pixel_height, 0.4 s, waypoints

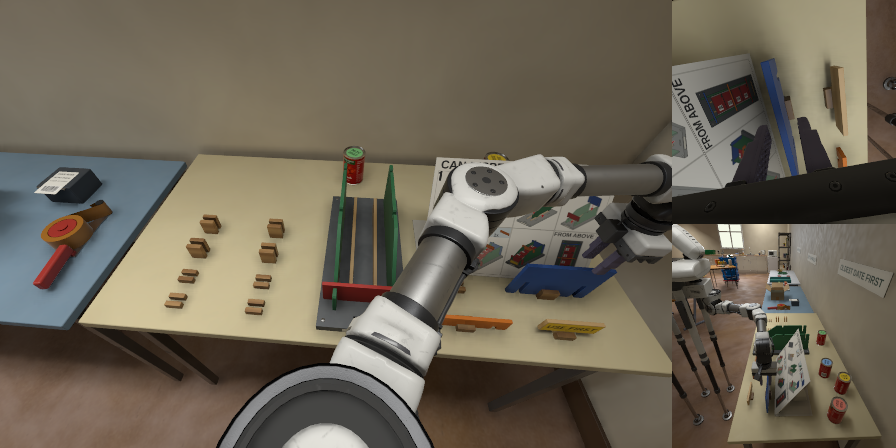R 553 496 339, 0 100 -1, -8 -1 -100, 30. Base. Head -5 48. Camera 651, 0 74 67, 100 0 0

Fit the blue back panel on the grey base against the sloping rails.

R574273096501500500500 B500500500 E500500
